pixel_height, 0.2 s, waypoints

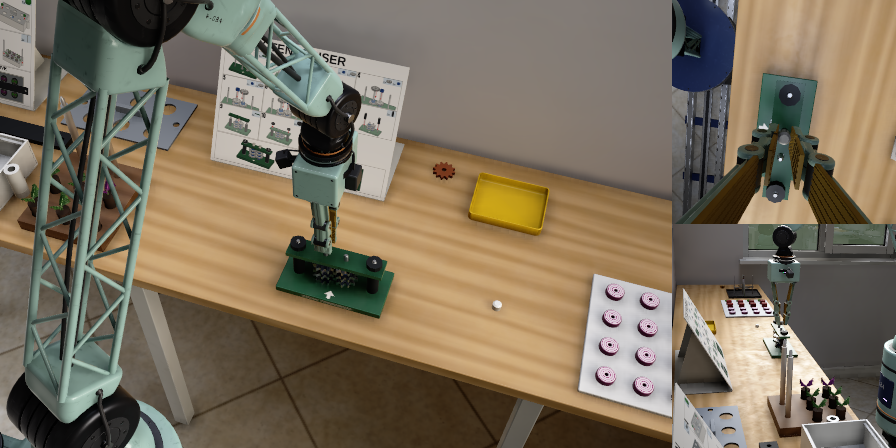R -9 1122 889, 0 100 0, 31 0 95, 17. Base. Camera 1265, 1 77 64, 100 -1 0

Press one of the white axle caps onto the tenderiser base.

R325244121500501500491 B500500500
